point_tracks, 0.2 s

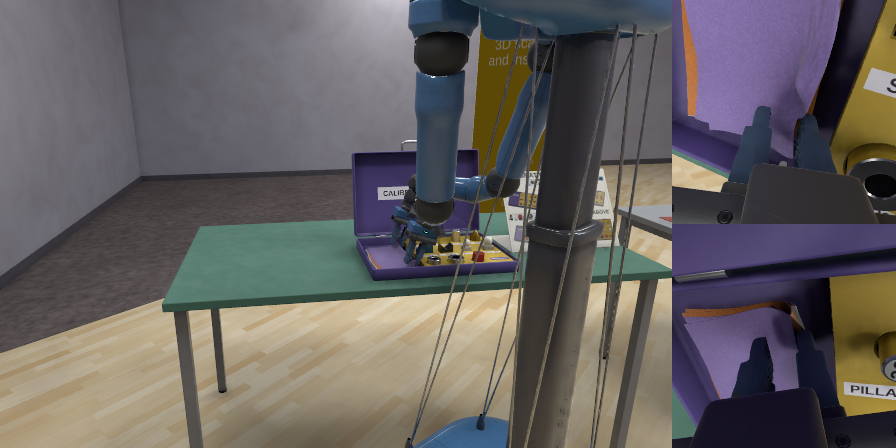R 221 66 1712, -31 92 23, 94 27 21, 22. L 245 118 1536, -31 92 23, 94 27 22, 22. Base. Camera 594, -1 -96 -29
0: (407.8, 210.4, 1.684)
1: (390.9, 239.7, 1.708)
2: (401.5, 242.8, 1.717)
10: (423.8, 225.4, 1.509)
11: (416.6, 261.2, 1.541)
12: (404.7, 257.9, 1.532)
base: (0.000, 0.000, 0.000)

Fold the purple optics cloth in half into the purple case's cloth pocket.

0: (409.6, 205.8, 1.679)
1: (394.1, 235.8, 1.704)
2: (401.7, 238.0, 1.710)
10: (425.9, 220.2, 1.506)
11: (416.7, 255.7, 1.536)
12: (408.5, 253.3, 1.530)
